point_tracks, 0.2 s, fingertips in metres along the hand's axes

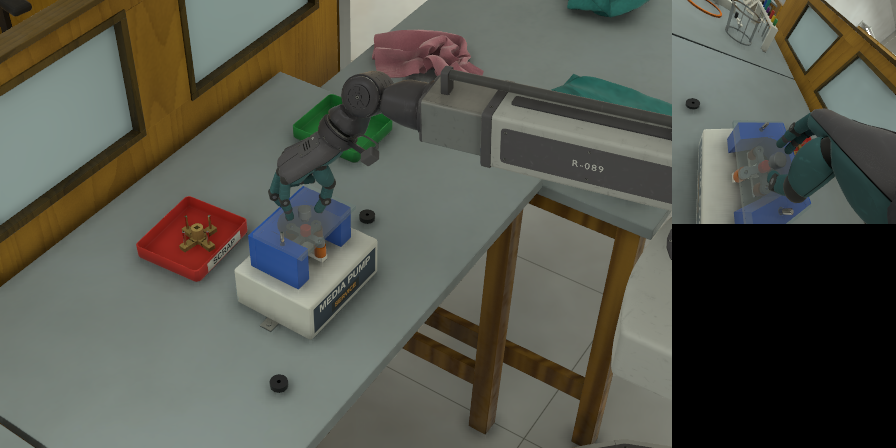R -53 -26 1745, 2 74 67, -98 13 -12, 35, tips 15 23 122, 24 72 123, 6 72 123, -8 31 77, -18 32 68. Base. Camera 1337, -2 -74 -67
0: (299.8, 149.5, 1.664)
1: (319.1, 204.7, 1.748)
2: (286.2, 209.2, 1.742)
3 thumb: (0.015, 0.023, 0.122)
4 index: (0.024, 0.072, 0.123)
5 middle: (0.006, 0.072, 0.123)
6 ring: (-0.008, 0.031, 0.077)
7 little: (-0.018, 0.032, 0.068)
base: (0.000, 0.000, 0.000)

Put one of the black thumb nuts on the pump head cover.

0: (300.0, 142.1, 1.655)
1: (319.4, 198.0, 1.740)
2: (286.5, 202.5, 1.733)
4 index: (0.024, 0.073, 0.123)
6 ring: (-0.008, 0.032, 0.078)
7 little: (-0.018, 0.033, 0.069)
